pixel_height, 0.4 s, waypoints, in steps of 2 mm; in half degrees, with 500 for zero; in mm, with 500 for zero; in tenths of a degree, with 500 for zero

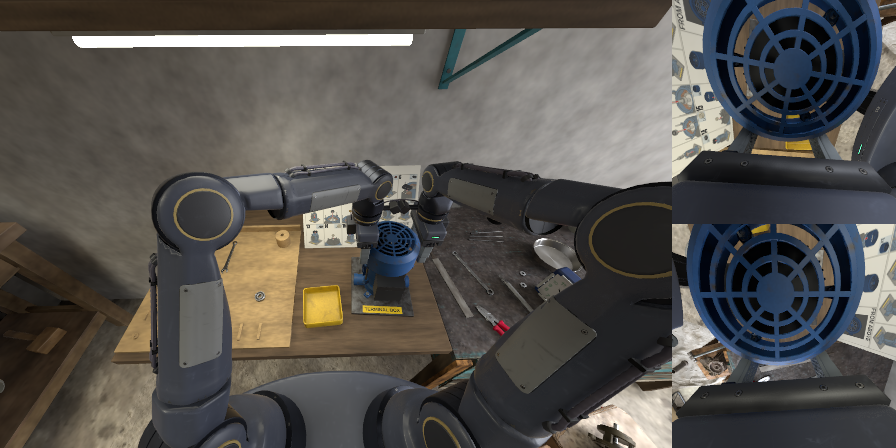R 223 508 395, 0 100 0, -3 0 100, 68. L 70 509 390, 0 100 0, 3 0 -100, 67. Base. Camera 1575, 0 73 69, 100 0 0

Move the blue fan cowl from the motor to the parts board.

R415245536500501500498 L362247536500500499499 B500501500
